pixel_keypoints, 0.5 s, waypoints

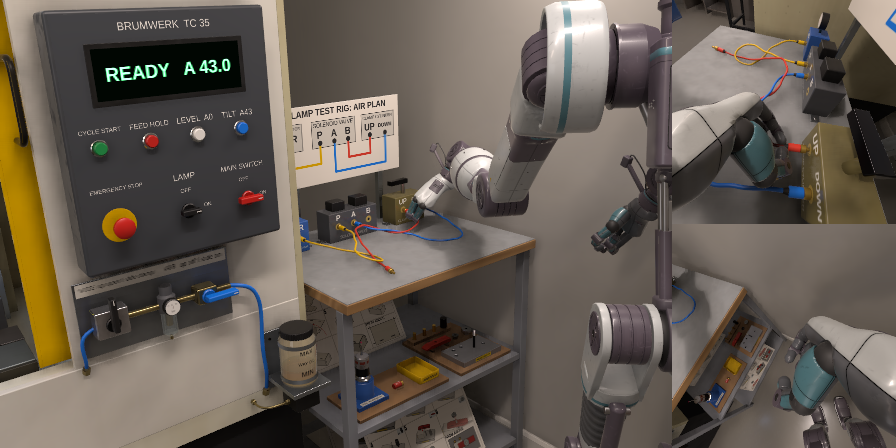R 638 62 1582, -72 66 21, 50 29 82, 15, tips 24 33 133, 26 83 135, 8 55 93. L 254 -29 2116, -32 62 72, 53 -51 68, 0, tips 23 -44 133, 27 -69 136, 9 -54 93. Base. Camera 645, -5 -95 -29

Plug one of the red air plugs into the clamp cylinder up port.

R795488500754532498757539502t500500500i500500501m500500500 L587449508573482508570487508t504479489i504520487m500500493 B500500500
